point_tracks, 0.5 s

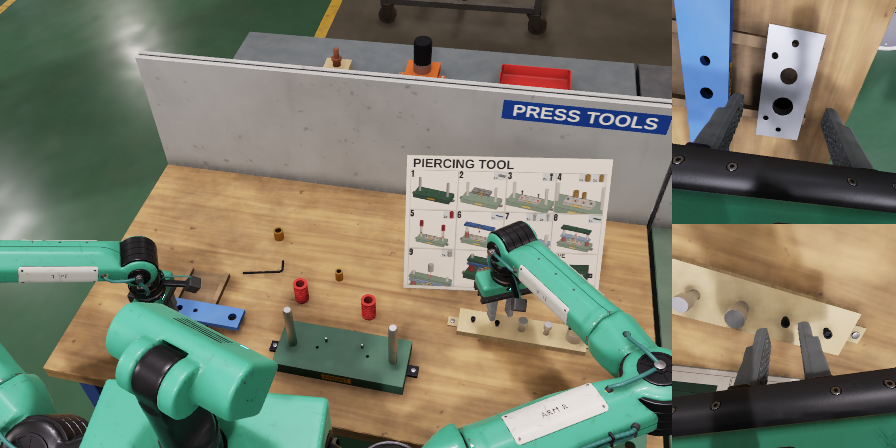R 337 180 1417, 6 69 72, -97 20 -11, 27. L -352 212 1420, 5 69 72, -24 71 -66, 75. Base. Camera 1231, -6 -69 -72
0: (505.9, 273.7, 1.330)
1: (510.2, 308.4, 1.419)
2: (488.4, 313.4, 1.414)
10: (149.1, 289.8, 1.333)
11: (154.0, 345.2, 1.388)
12: (172.8, 307.8, 1.451)
base: (0.000, 0.000, 0.000)

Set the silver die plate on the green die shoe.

0: (506.2, 273.7, 1.330)
1: (510.3, 308.5, 1.419)
2: (488.5, 313.4, 1.414)
10: (149.3, 290.9, 1.336)
11: (154.2, 346.1, 1.391)
12: (173.1, 308.8, 1.454)
